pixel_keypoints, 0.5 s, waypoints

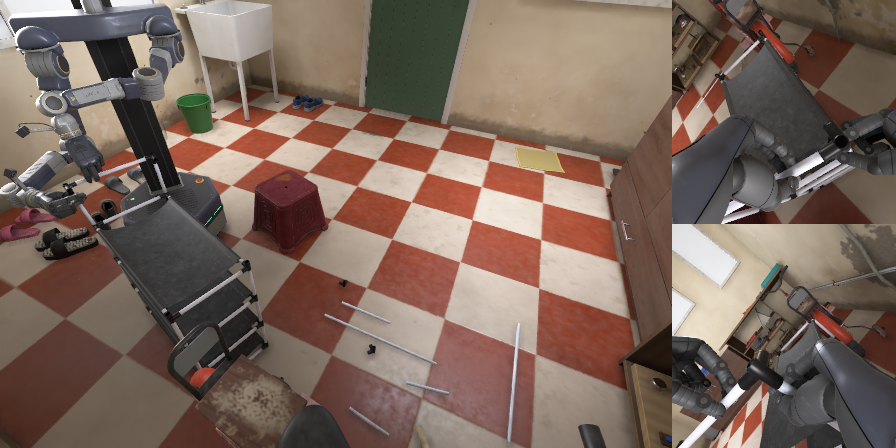R -863 -92 1128, 91 -26 33, 42 63 -65, 0, tips 16 44 123, 25 49 125, 5 43 121, -10 43 56, -22 42 51. L -826 -158 1124, -18 60 78, -71 -63 31, 6, tips 15 -33 124, 25 -54 126, 6 -55 125, -10 -43 56, -22 -42 51. Base. Camera 1392, 1 -74 -67

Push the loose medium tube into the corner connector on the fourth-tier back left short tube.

R204471500247455503246462497t500523489i494483492m499493495r500500500l500500500 L240389500254428498256431501t498472488i496514493m499511494r500500500l501501501 B500500500
